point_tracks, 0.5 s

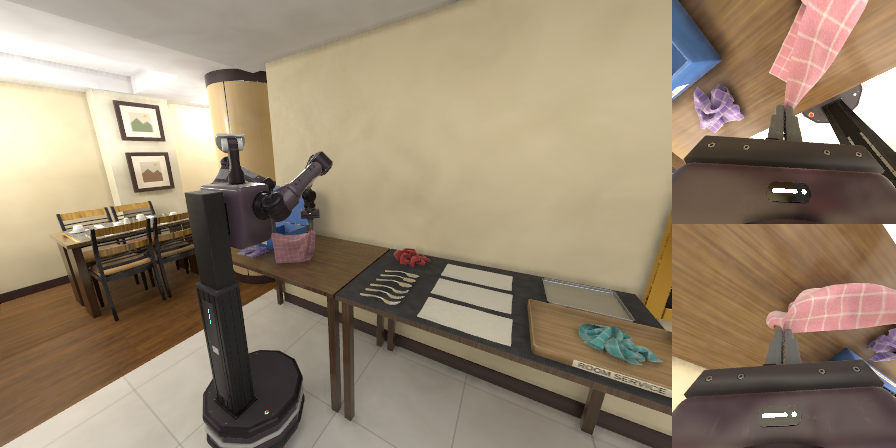R -154 28 1568, 2 94 35, -99 6 -10, 2. L -375 40 1545, 1 94 35, 33 32 -89, 1. Base. Camera 656, -3 -96 -26
0: (309.0, 208.9, 1.527)
1: (311.9, 227.4, 1.569)
2: (308.2, 227.6, 1.567)
10: (271.3, 210.7, 1.504)
11: (273.5, 230.2, 1.536)
12: (273.1, 228.9, 1.555)
base: (0.000, 0.000, 0.000)

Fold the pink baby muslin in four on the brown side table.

0: (309.6, 216.6, 1.494)
1: (312.6, 235.3, 1.536)
2: (308.7, 235.5, 1.534)
10: (270.9, 218.6, 1.471)
11: (273.2, 238.3, 1.503)
12: (272.8, 237.0, 1.521)
